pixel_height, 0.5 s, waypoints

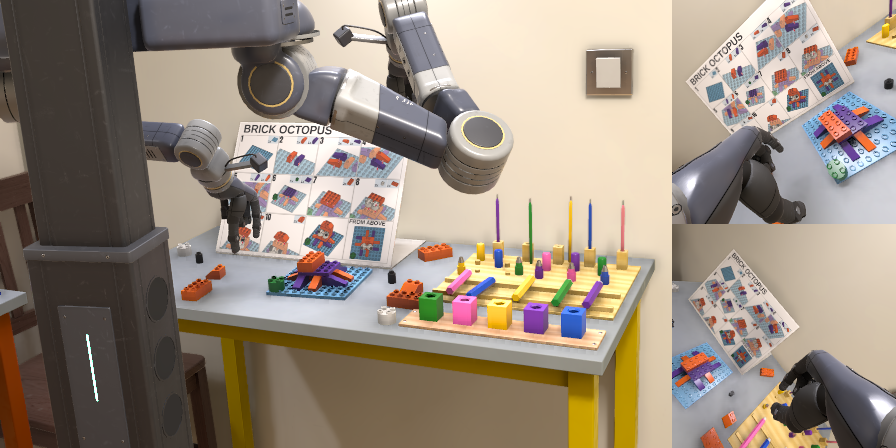R 98 288 1614, 0 100 0, 11 0 99, 9, tips 15 30 124, 15 64 126, 6 43 74, -10 40 66, -22 40 59. L -207 497 1687, 1 100 0, -35 0 -94, 52, tips 15 -1 124, 15 -92 125, 6 -44 74, -10 -40 66, -22 -39 59. Base. Camera 600, -2 27 96, 100 7 0

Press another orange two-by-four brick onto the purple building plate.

R402125312500500500499t500499500i500499500m500500500r500500500l500500500 L195255079500499501501t500500500i500500500m500500499r500500500l501500499 B500501500
